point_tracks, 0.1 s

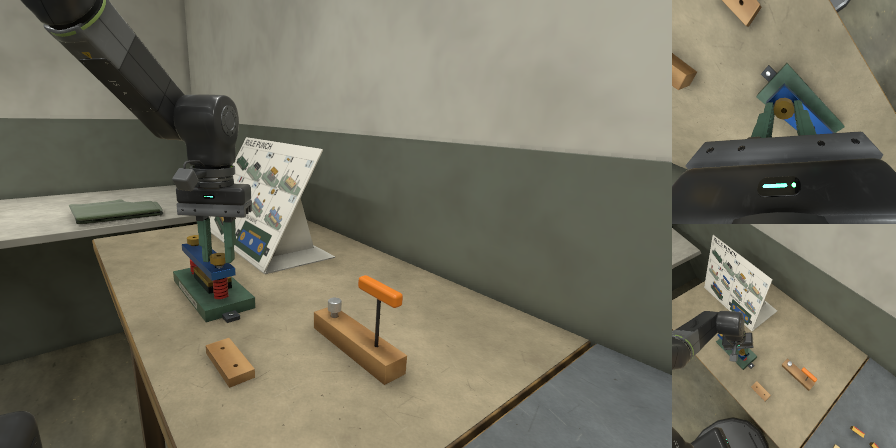R -202 52 664, -2 96 27, -100 -4 6, 28. Base. Camera 342, 2 -96 -28
0: (213.1, 184.5, 0.631)
1: (231.4, 253.9, 0.663)
2: (203.9, 252.7, 0.666)
base: (0.000, 0.000, 0.000)

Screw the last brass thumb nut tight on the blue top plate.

0: (213.0, 185.3, 0.632)
1: (234.7, 254.9, 0.662)
2: (200.5, 253.3, 0.666)
